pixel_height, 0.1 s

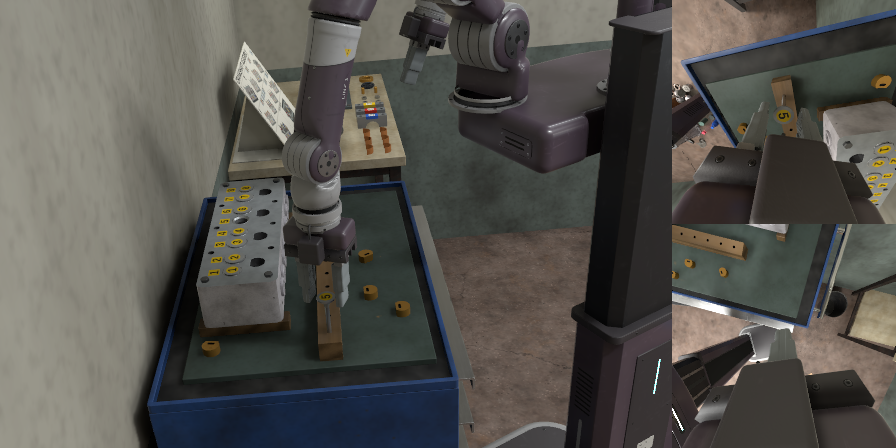R 112 463 1429, -36 92 -18, -45 0 89, 0. L -64 617 905, 0 100 -1, -94 0 34, 41. Base. Camera 736, -4 48 87, 100 8 0

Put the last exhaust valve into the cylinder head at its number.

R408077273500500500500 L324292119500500500460
